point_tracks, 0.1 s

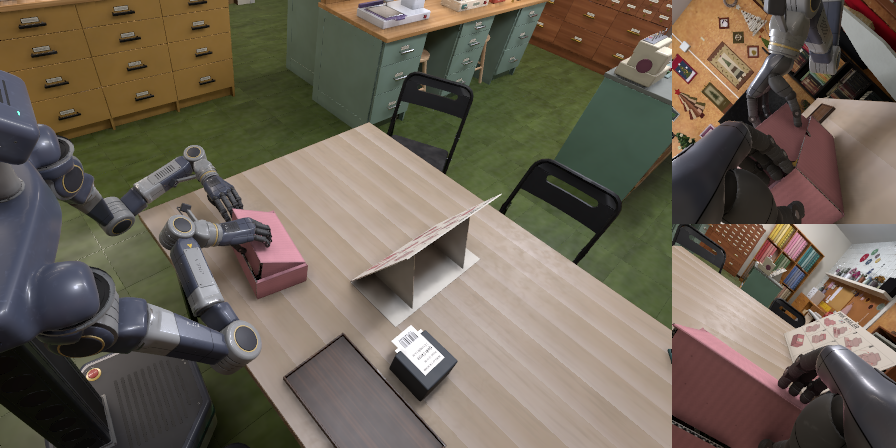R -231 52 1135, 28 50 82, 83 -55 6, 55, tips 15 11 124, 21 81 126, 4 81 125, -12 78 122, -27 77 109. L -332 -15 1246, 39 89 25, -45 -5 89, 30, tips 15 -24 124, 21 -69 126, 4 -69 125, -12 -70 122, -28 -72 109. Base. Camera 992, 11 -69 -71
0: (232.5, 219.9, 1.037)
1: (242.0, 248.9, 1.133)
2: (264.3, 234.1, 1.137)
3: (0.015, 0.011, 0.124)
4: (0.021, 0.081, 0.126)
5: (0.004, 0.081, 0.125)
6: (-0.012, 0.078, 0.122)
7: (-0.027, 0.077, 0.109)
10: (209.3, 182.9, 1.216)
11: (225.9, 217.9, 1.268)
12: (229.3, 218.5, 1.223)
13: (0.015, -0.024, 0.124)
14: (0.021, -0.069, 0.126)
15: (0.004, -0.069, 0.125)
16: (-0.012, -0.070, 0.122)
17: (-0.028, -0.072, 0.109)
base: (0.000, 0.000, 0.000)

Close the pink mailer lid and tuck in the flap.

0: (228.8, 224.4, 1.041)
1: (241.5, 251.4, 1.140)
2: (262.2, 236.6, 1.140)
3: (0.015, 0.012, 0.124)
4: (0.022, 0.081, 0.126)
5: (0.004, 0.080, 0.125)
6: (-0.012, 0.077, 0.122)
7: (-0.027, 0.078, 0.109)
10: (210.0, 184.1, 1.217)
11: (226.2, 219.0, 1.269)
12: (229.5, 219.9, 1.228)
13: (0.015, -0.025, 0.124)
14: (0.021, -0.067, 0.126)
15: (0.004, -0.065, 0.124)
16: (-0.012, -0.069, 0.122)
